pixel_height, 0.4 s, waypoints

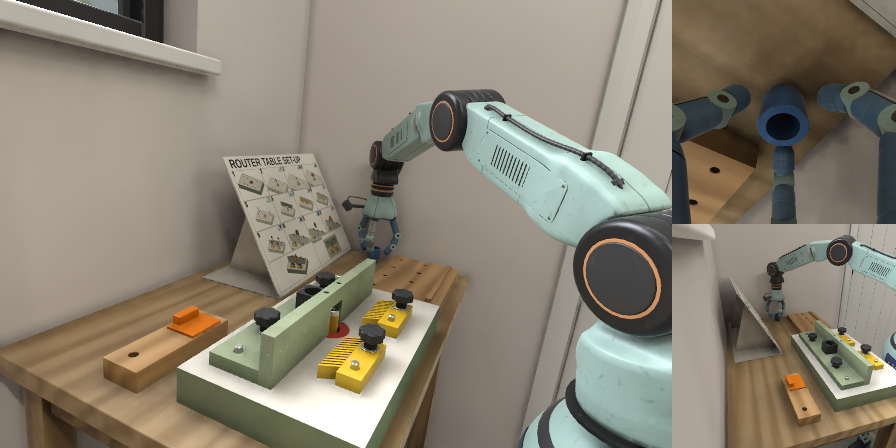R 136 305 1041, 0 100 1, 36 0 93, 55, tips 0 -35 147, 31 18 147, -31 17 146. Base. Camera 312, 2 23 97, 99 -10 0

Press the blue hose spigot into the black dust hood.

R373248007500500500490t500506500i496498500m504498500
